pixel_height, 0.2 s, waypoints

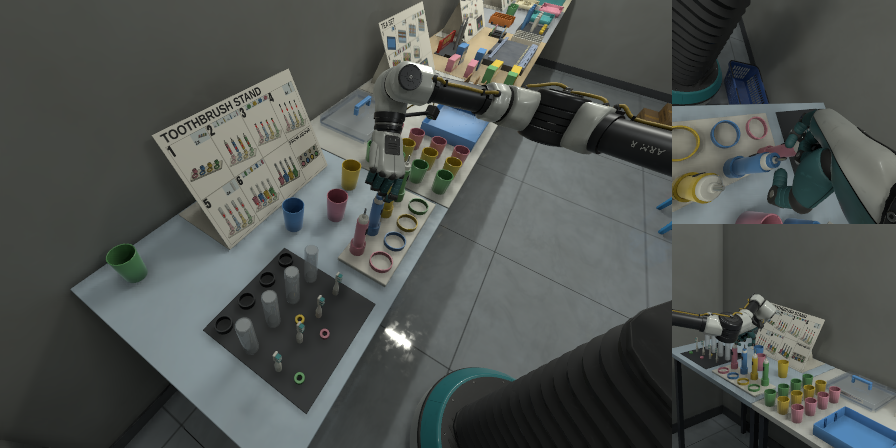R 139 491 523, -17 99 -3, 16 0 -99, 17, tips 17 25 106, 18 69 108, 6 44 71, -10 41 61, -22 40 55. Base. Camera 643, 6 76 65, 100 -8 0

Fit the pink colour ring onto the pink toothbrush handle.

R378185176500512498499t500500500i500500500m500500503r500500502l500500502 B500500500
